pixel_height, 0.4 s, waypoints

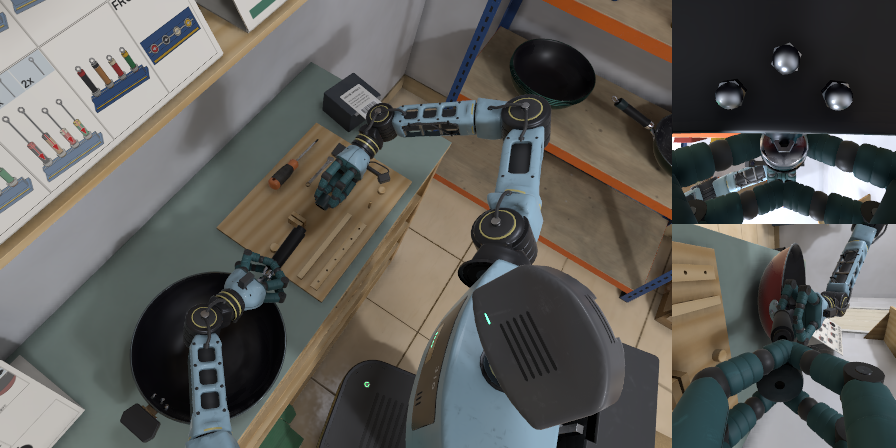R 57 921 542, -57 29 -77, -17 -96 -23, 0, tips 21 0 126, 19 5 128, -19 5 128, -19 -11 130. L -47 976 405, 55 37 75, -81 0 59, 19, tips 19 18 107, 19 -18 107, -19 -4 107, -19 4 106. Base. Camera 1090, 8 88 46, 100 -9 0

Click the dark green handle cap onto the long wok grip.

R321201166500500499500t497509495i500475484m500478485r500529482 L274263114500500500486t500483487i500525473m500521477r500480477 B500500500
